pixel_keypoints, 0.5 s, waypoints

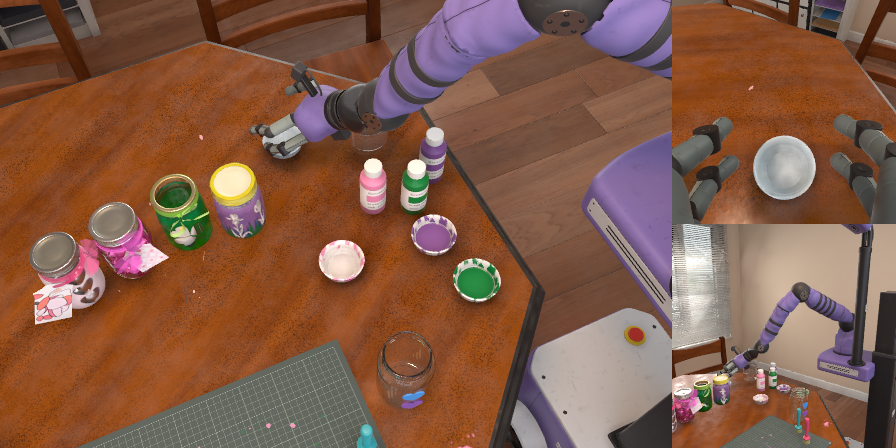R -93 -179 1131, -64 -4 76, 54 -73 42, 84, tips 18 -50 147, 18 50 147, -18 50 147, -18 -50 147. Camera 948, -4 -52 -85

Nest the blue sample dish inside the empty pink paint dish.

R485350529423389526460327527t500500500i500500500m500500500r500500500
